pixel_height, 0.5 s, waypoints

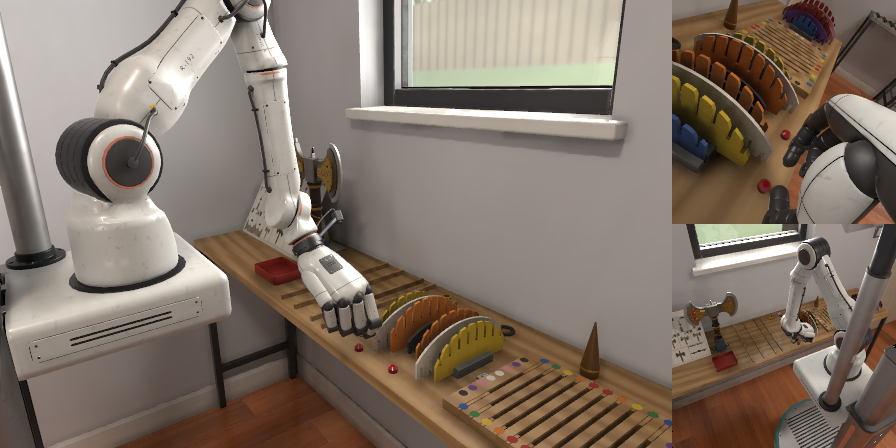R 18 511 905, 11 99 9, 62 0 -78, 13, tips 25 42 155, 25 92 157, 9 62 105, -14 57 94, -30 56 85. Base. Camera 555, -1 29 96, 100 4 0

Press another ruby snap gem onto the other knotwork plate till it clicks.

R355334037500500500499t500500499i500499500m500500499r500501499l500500500 B500500500
